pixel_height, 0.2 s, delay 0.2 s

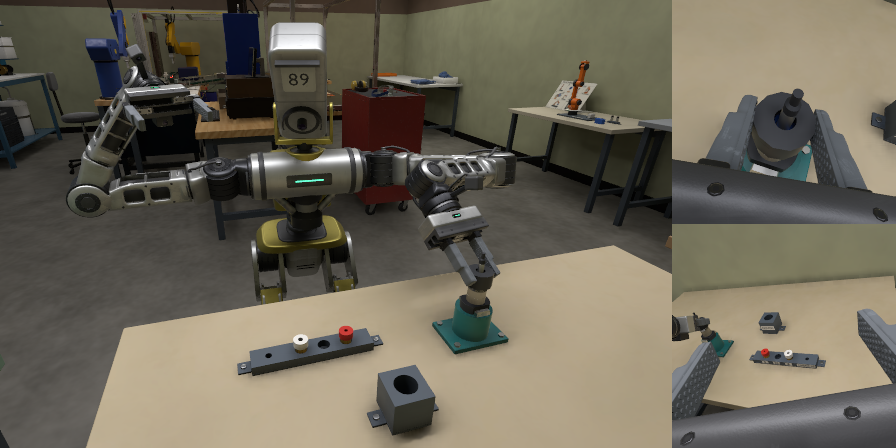R -294 119 720, 60 22 -77, -80 3 -61, 110. L 247 353 561, 35 56 -75, -91 1 -42, 42. Base. Camera 484, 0 42 91, 100 0 0

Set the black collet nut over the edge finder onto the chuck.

R175118366 L479274129501525500489 B500500500
